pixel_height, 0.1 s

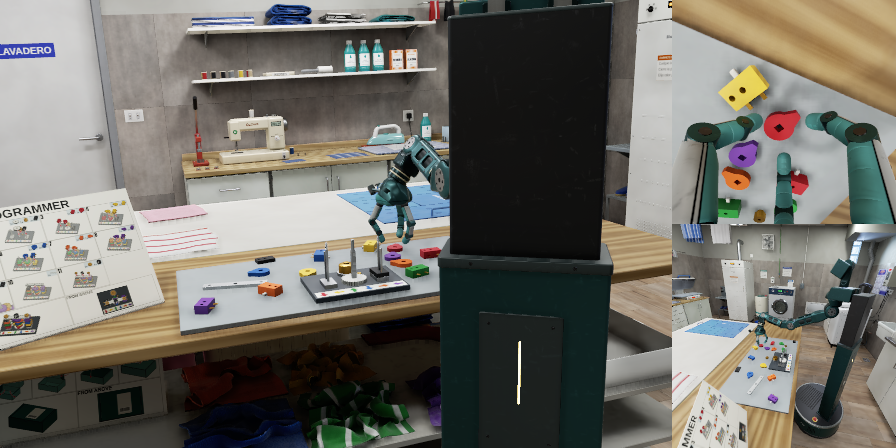R 141 424 1583, 1 100 0, 99 -1 14, 58, tips 0 -37 152, 32 19 152, -32 19 152. Base. Camera 473, -1 23 97, 100 5 0

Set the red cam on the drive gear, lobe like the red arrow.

R395241032500500500498t500502500i499499500m502499500 B500500500
